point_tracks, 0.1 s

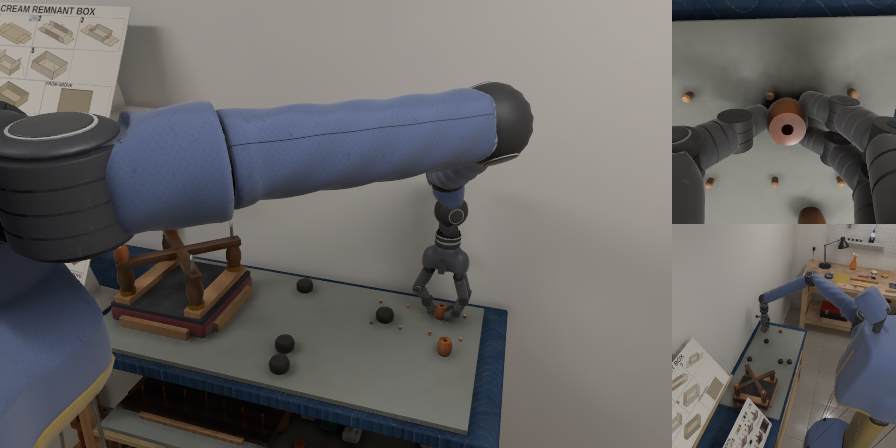R 260 209 1378, -1 91 41, 92 17 -34, 22, tips 0 -23 176, 15 21 177, -15 22 178. Base. Camera 801, 1 -91 -41
0: (444.1, 264.6, 1.329)
1: (431.2, 305.2, 1.386)
2: (448.0, 309.0, 1.371)
3: (0.000, -0.023, 0.176)
4: (0.015, 0.021, 0.177)
5: (-0.015, 0.022, 0.178)
base: (0.000, 0.000, 0.000)

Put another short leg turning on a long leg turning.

0: (443.1, 259.1, 1.323)
1: (433.1, 300.8, 1.377)
2: (444.0, 303.2, 1.368)
3: (0.000, -0.017, 0.174)
4: (0.015, 0.016, 0.176)
5: (-0.015, 0.016, 0.176)
